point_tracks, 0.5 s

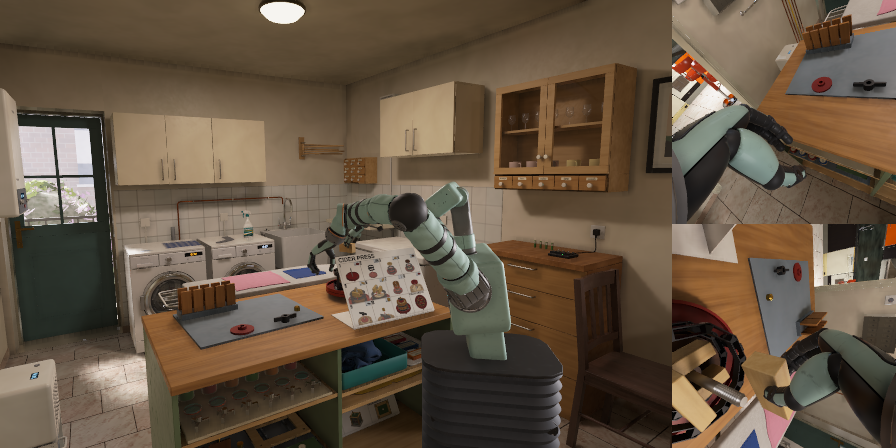R 71 103 1986, -26 76 59, -74 24 -63, 22, tips 12 23 104, 17 57 105, 3 57 106. L -39 146 1295, 14 92 37, 99 -12 -8, 30, tips 12 -18 104, 18 -60 105, 3 -61 105. Base. Camera 1474, -1 -99 -12
0: (356.5, 225.3, 1.915)
1: (352.5, 242.7, 1.999)
2: (346.4, 245.0, 1.973)
3: (0.012, 0.023, 0.104)
4: (0.017, 0.057, 0.105)
5: (0.003, 0.057, 0.106)
10: (317.1, 234.4, 1.251)
11: (330.6, 267.5, 1.293)
12: (315.4, 269.2, 1.297)
13: (0.012, -0.018, 0.104)
14: (0.018, -0.060, 0.105)
15: (0.003, -0.061, 0.105)
base: (0.000, 0.000, 0.000)

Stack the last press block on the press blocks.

0: (356.5, 237.3, 1.920)
1: (351.1, 254.1, 2.001)
2: (347.2, 255.6, 1.985)
3: (0.013, 0.038, 0.100)
4: (0.017, 0.047, 0.102)
5: (0.004, 0.051, 0.103)
10: (317.1, 234.4, 1.251)
11: (330.6, 267.5, 1.293)
12: (315.3, 269.2, 1.297)
13: (0.012, -0.019, 0.104)
